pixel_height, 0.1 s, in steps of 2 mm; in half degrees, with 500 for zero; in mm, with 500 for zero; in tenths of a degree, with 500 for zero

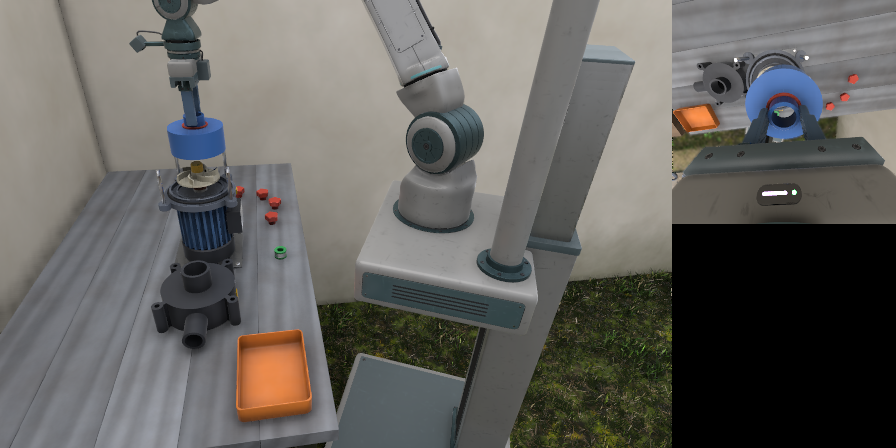R -300 300 922, 0 100 0, -10 0 100, 43. Base. Camera 1401, 1 52 85, 100 -2 0

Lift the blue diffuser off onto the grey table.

R204103555500500500490 B500500500
